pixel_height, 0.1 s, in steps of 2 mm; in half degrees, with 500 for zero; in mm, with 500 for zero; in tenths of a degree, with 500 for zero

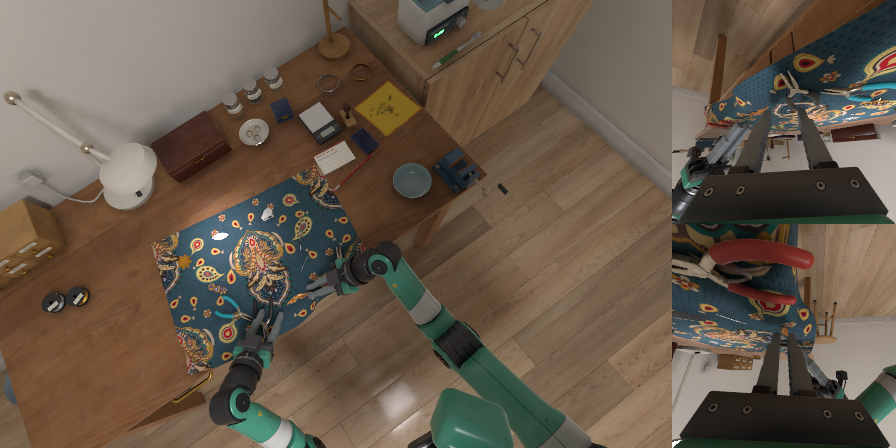R -150 915 122, -74 64 -18, 24 0 -97, 10. L -255 913 59, 10 67 74, -99 0 14, 38. Base. Camera 1697, -9 95 31, 100 10 0

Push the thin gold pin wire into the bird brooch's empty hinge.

R312290391 L275310392498525500497 B500500500
